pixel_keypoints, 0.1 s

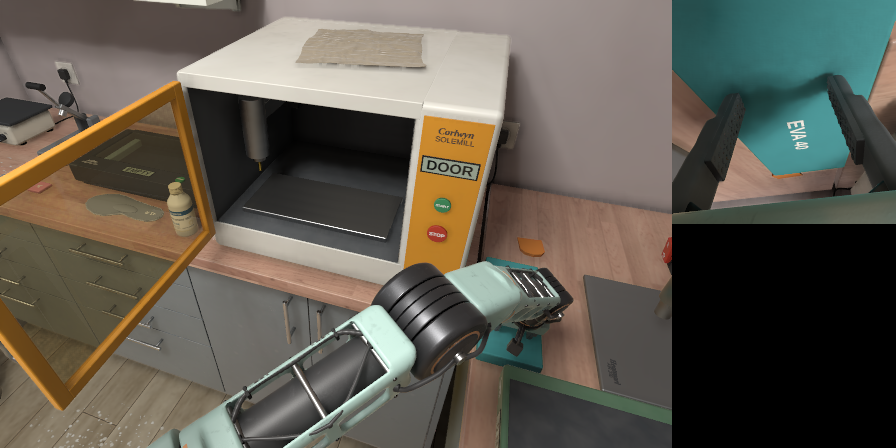R 405 246 959, 13 51 85, -95 -20 26, 60. Camera 837, 0 -79 -62

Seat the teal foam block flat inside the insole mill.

R686640509
